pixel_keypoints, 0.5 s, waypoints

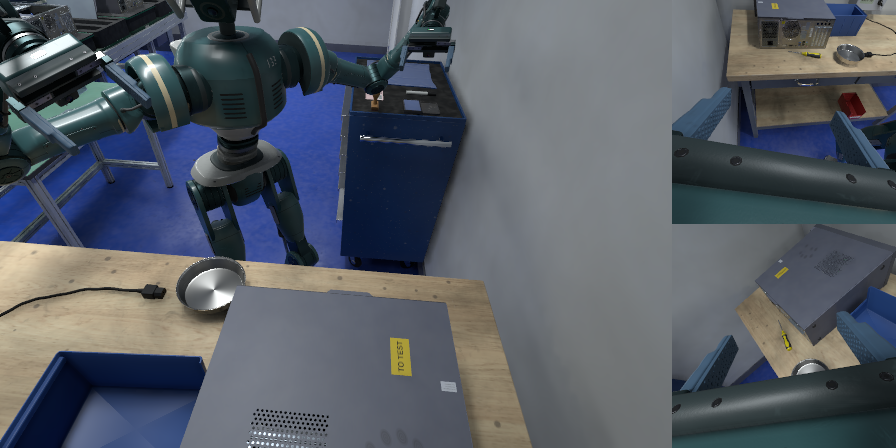R -318 -145 489, 75 65 9, -53 68 -50, 110. L 240 -430 953, -25 91 -34, -95 -15 29, 110. Camera 1576, 4 -74 -68

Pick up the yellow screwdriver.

R280374541379407537319505600 L594216500
